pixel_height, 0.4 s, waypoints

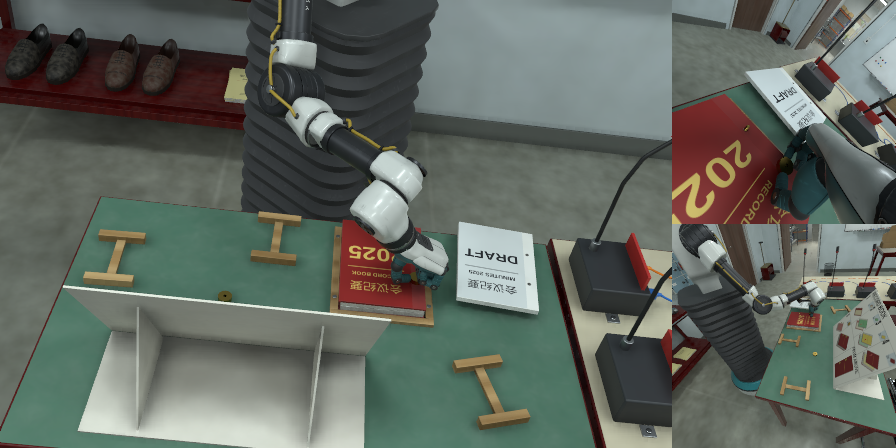R 250 967 954, -1 100 1, 98 0 19, 10, tips 17 29 106, 18 65 107, 6 43 71, -10 40 63, -21 40 57. Base. Camera 991, 7 66 75, 99 -11 0

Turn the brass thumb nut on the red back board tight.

R413282024500592500490t501505498i501494498m500500495r500500496l500501497 B500500500
